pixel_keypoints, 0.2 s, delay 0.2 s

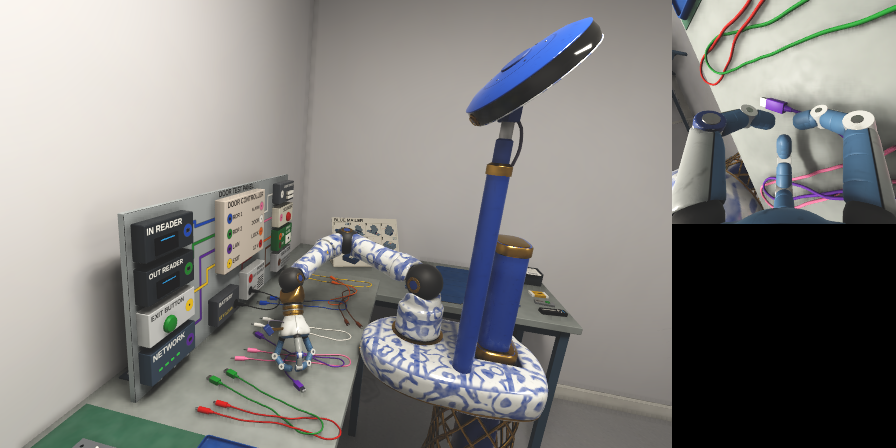R -108 404 973, 9 95 -28, -29 30 91, 23, tips 0 -19 132, 17 10 132, -17 10 132. Base. Camera 663, 8 -97 -24

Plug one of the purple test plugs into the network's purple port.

R456633509460699513459698505t500500501i500500500m500500500 B500500500
